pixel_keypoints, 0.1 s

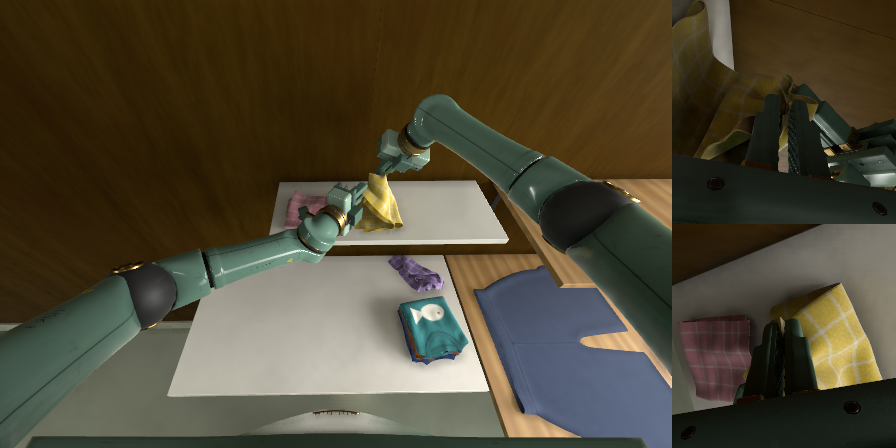R 119 -136 690, -34 31 89, 93 24 27, 4. L 64 -85 668, 54 -56 63, 1 -74 -67, 8. Base. Head 0 48. Camera 1696, 0 -67 -74

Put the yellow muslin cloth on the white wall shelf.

R572380500542419501548421498 L499489505525445508524455500 B500500500
